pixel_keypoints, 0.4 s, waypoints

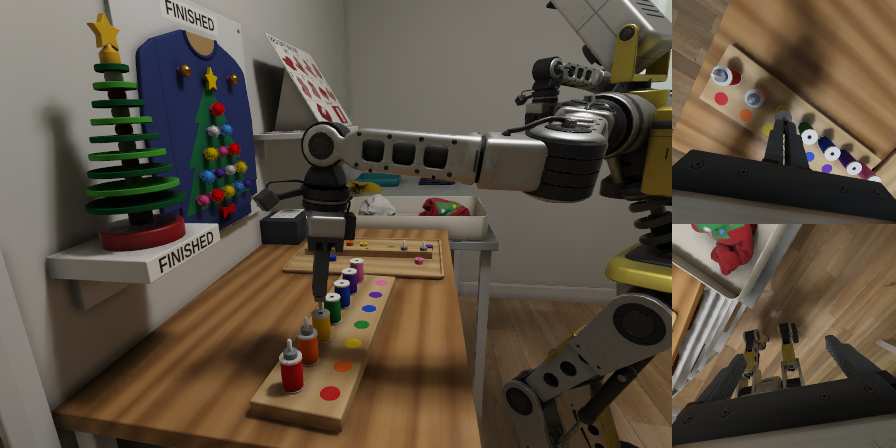R 600 -230 1114, 5 96 27, 82 -20 54, 110. L -25 93 572, -7 96 26, -11 -26 96, 5. Base. Camera 356, -5 -96 -27

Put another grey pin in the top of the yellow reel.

R706318500 L488478502482589497483598505 B500500500
